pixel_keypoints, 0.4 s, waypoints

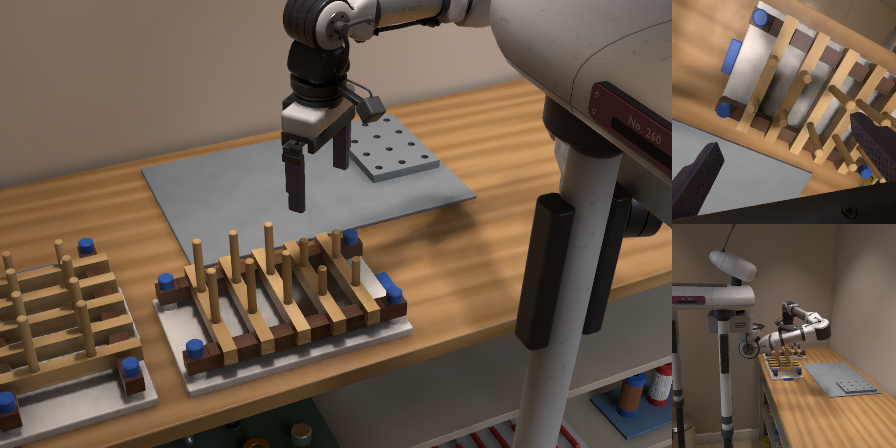R -21 -57 1212, 0 82 57, -47 50 -73, 110. Base. Camera 855, 0 -82 -57

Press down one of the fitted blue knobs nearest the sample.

R480309500502398501457467499 B500500500
